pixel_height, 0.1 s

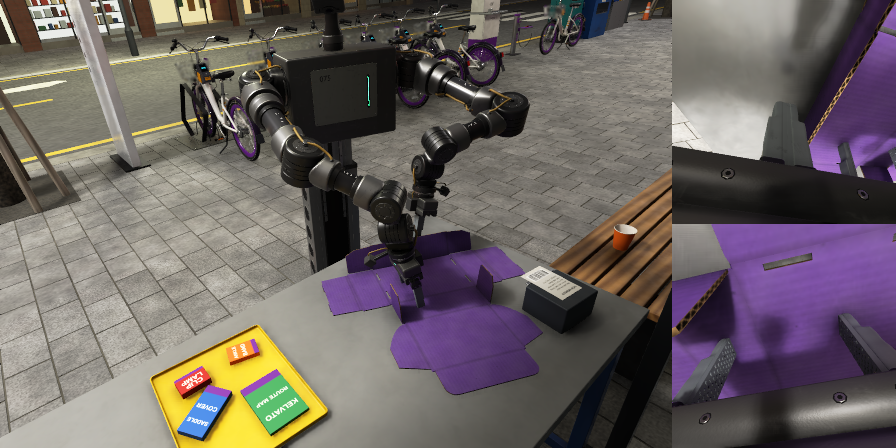R 156 731 895, 22 97 6, -26 0 97, 99. L 204 685 1106, -15 97 -20, 29 -15 -95, 0. Base. Camera 747, -3 50 87, 100 7 0

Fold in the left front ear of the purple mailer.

R411292007500499500501 L428231054502500498501 B500500500
